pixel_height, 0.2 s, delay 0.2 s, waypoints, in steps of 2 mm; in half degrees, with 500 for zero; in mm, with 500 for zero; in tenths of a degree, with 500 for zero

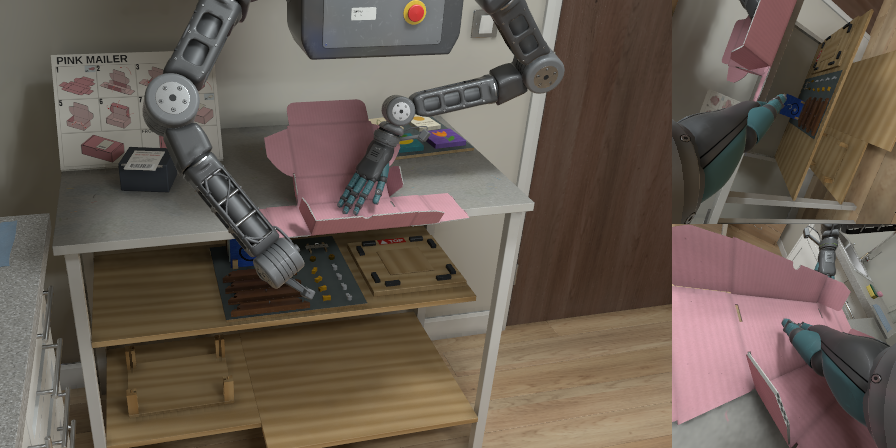R 123 823 1690, -1 97 24, -58 20 -79, 30, tips 55 104 74, 27 143 97, 4 153 102, -18 146 97. L -131 887 1359, -43 86 26, -20 19 -96, 28, tips 56 -104 74, 26 -141 100, 5 -153 102, -17 -143 100. Base. Camera 1732, 2 47 88, 100 -4 0

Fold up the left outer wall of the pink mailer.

R374198452504499495485t501500500i500499500m507488512r500502499 L256284416502496502501t500500500i500497496m499500500r500497497 B500500500
